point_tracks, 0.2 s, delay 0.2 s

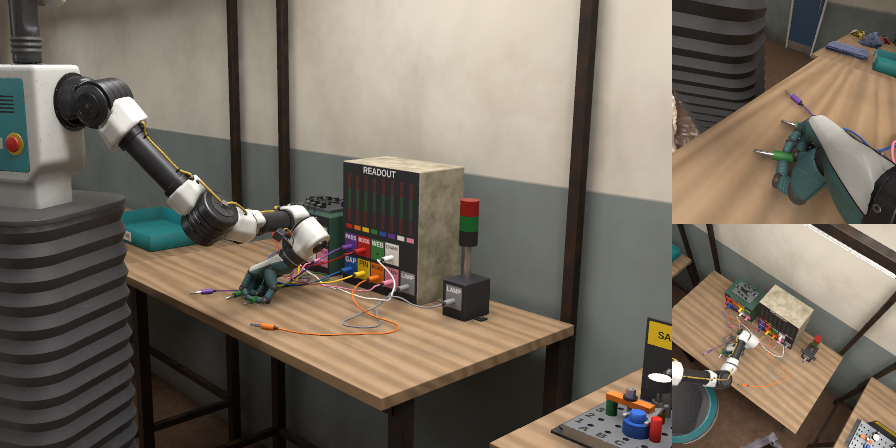R -204 199 1888, -26 95 -18, -82 -12 56, 3, tips 18 33 106, 19 58 107, 7 43 72, -10 40 64, -21 39 58. Base. Camera 1435, 0 -98 -21
0: (265.8, 257.3, 1.909)
1: (255.8, 304.5, 1.881)
2: (248.9, 302.9, 1.894)
3: (0.018, 0.033, 0.106)
4: (0.019, 0.058, 0.107)
5: (0.007, 0.043, 0.072)
6: (-0.010, 0.040, 0.064)
7: (-0.021, 0.039, 0.058)
base: (0.000, 0.000, 0.000)

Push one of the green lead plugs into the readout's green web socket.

0: (265.8, 256.4, 1.908)
1: (255.4, 303.5, 1.881)
2: (249.3, 302.1, 1.893)
3: (0.018, 0.038, 0.104)
4: (0.020, 0.052, 0.106)
5: (0.007, 0.043, 0.068)
6: (-0.010, 0.040, 0.061)
7: (-0.020, 0.039, 0.055)
base: (0.000, 0.000, -0.001)
